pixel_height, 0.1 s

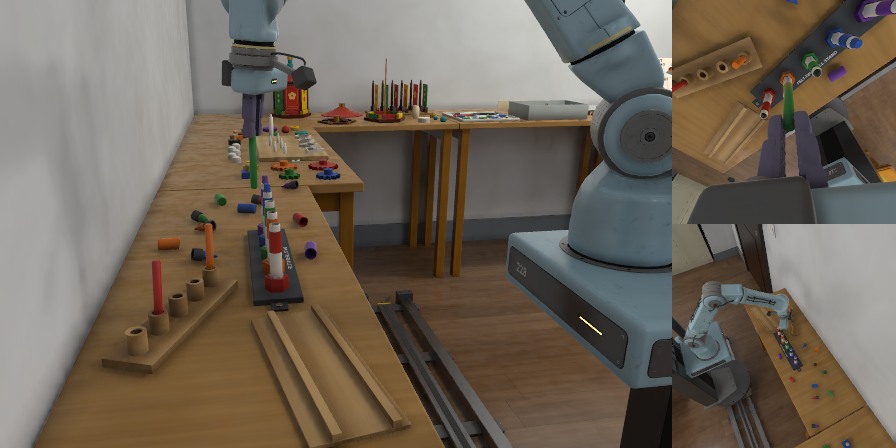R -126 127 862, -8 100 3, 34 0 94, 9. Base. Camera 361, 0 30 95, 100 0 0

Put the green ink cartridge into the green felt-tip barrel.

R263132223500500500491 B500500500
